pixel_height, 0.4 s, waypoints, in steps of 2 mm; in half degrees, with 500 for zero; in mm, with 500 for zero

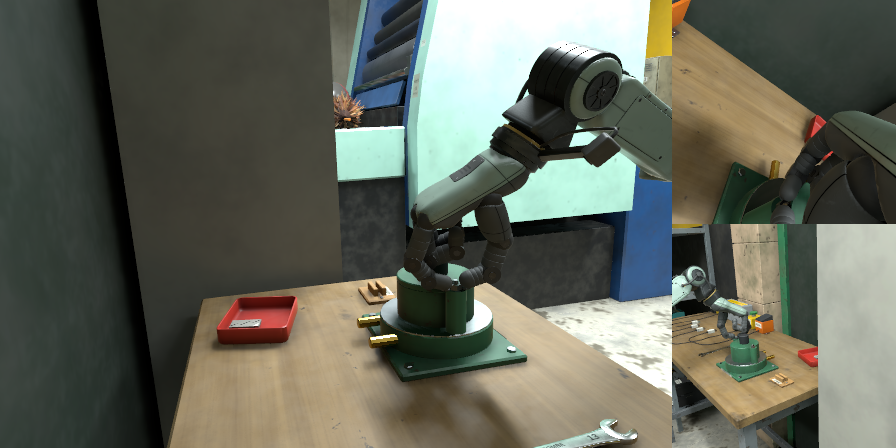R 131 197 515, 1 99 10, -100 0 6, 0, tips 23 42 128, 25 69 131, 8 54 76, -14 52 68. Camera 1110, -1 21 98, 100 5 0

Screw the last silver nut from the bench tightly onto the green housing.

R452288456501439500503t500498500i500502500m500500501r500499501
